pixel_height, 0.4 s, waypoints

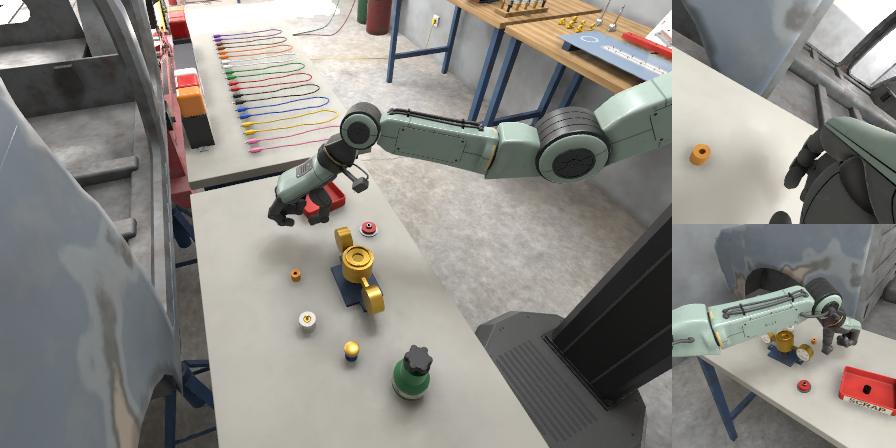R -75 588 554, 0 100 0, -100 0 -8, 15, tips 22 32 129, 23 80 130, 8 53 90, -14 48 80. Camera 642, 0 73 69, 100 0 0

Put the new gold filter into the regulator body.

R293258051499475500501t500500500i500500500m500500500r500500499
